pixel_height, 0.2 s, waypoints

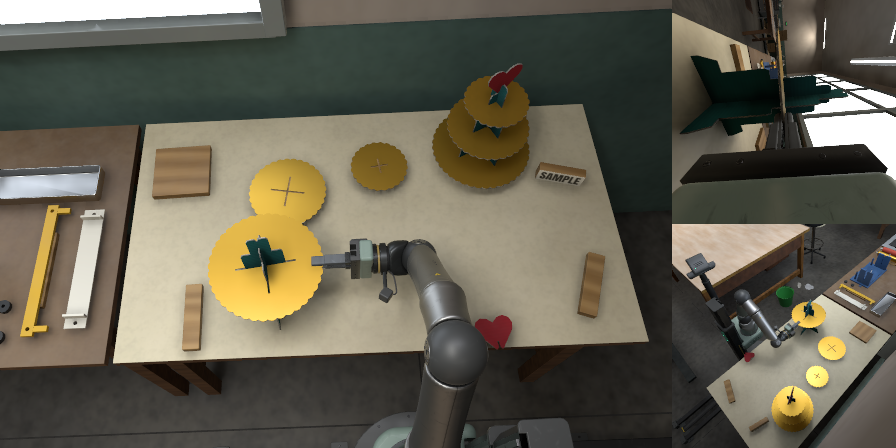R -79 1150 475, -100 0 -4, 0 -100 0, 2. Base. Camera 1314, -3 90 44, 100 3 0

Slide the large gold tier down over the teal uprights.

R316265145500500500498 B500500500
